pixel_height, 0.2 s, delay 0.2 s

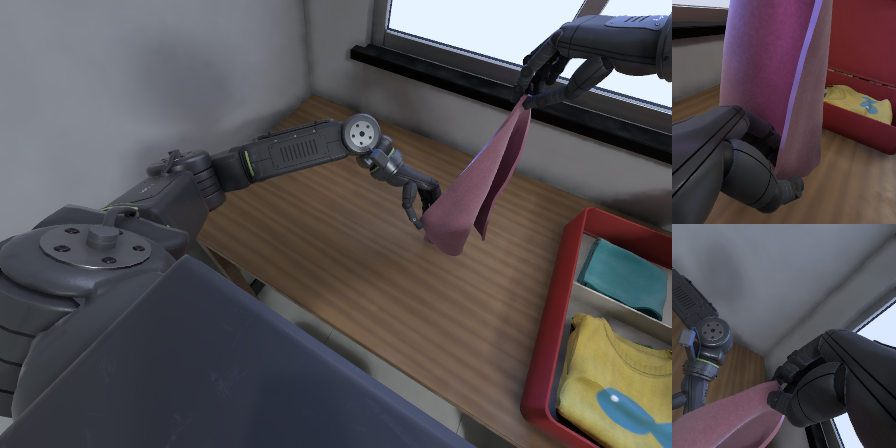R 230 215 316, -18 95 25, -56 -31 77, 0, tips 14 36 103, 19 48 106, 3 48 105, -11 41 102, -24 43 92. L 166 462 300, 18 67 -72, -97 0 -25, 16, tips 13 -27 103, 18 -54 105, 3 -58 105, -11 -56 102, -23 -58 92. Base. Head 32 57. Camera 612, 0 84 54, 100 0 0

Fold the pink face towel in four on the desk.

R528097397t501518492i498487494m501493497r500500500l500500500 L424222150500500500495t500499501i500502500m500503500r500505500l500504500 B500500500
